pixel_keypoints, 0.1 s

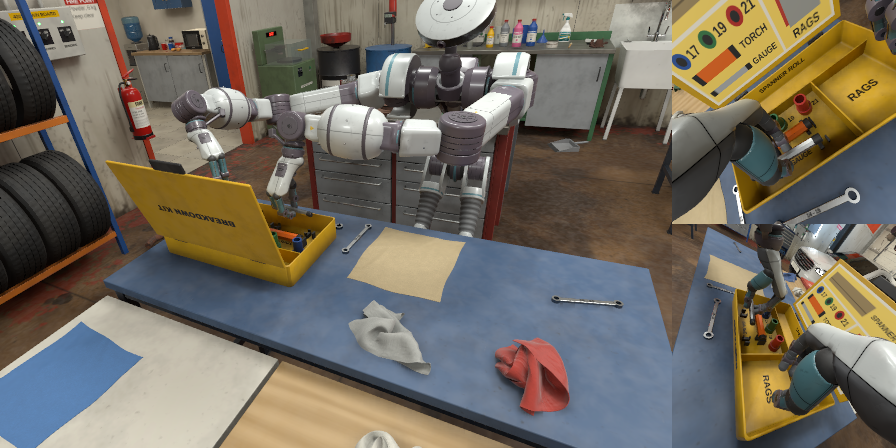R -376 -139 1283, 7 85 51, 47 43 -78, 36, tips 22 30 153, 30 86 155, 6 87 155. L -140 -49 1211, 21 66 72, 48 -71 52, 10, tips 22 -41 153, 30 -71 154, 6 -72 155. Base. Camera 668, -7 -86 -51

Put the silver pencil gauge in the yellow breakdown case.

R376383500382432497386439503t500500500i500500500m500500500 L439436506453475505450482509t501489497i500507498m501503498 B500500500
